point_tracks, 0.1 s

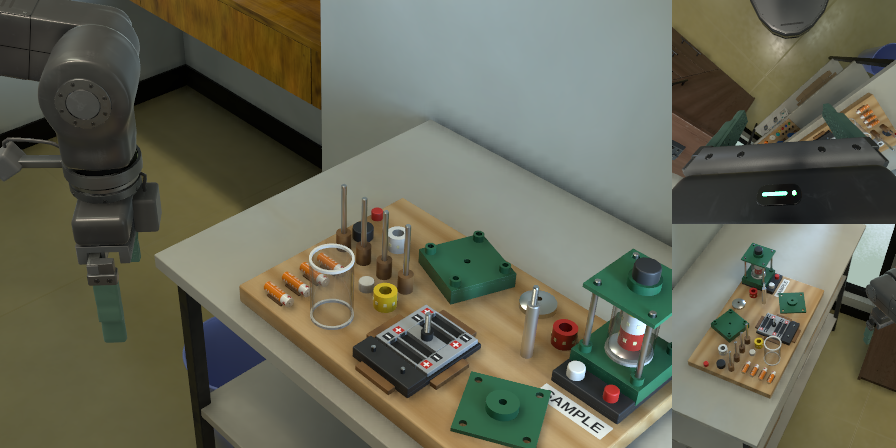R -208 62 1002, 0 81 59, -5 -59 81, 110. Base. Camera 946, 0 -80 -59
0: (105.1, 184.5, 0.932)
1: (112.7, 332.2, 0.950)
2: (128.9, 246.5, 1.055)
base: (0.000, 0.000, 0.000)

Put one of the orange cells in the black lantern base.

0: (106.5, 168.7, 0.953)
1: (114.1, 313.3, 0.972)
2: (129.7, 230.5, 1.076)
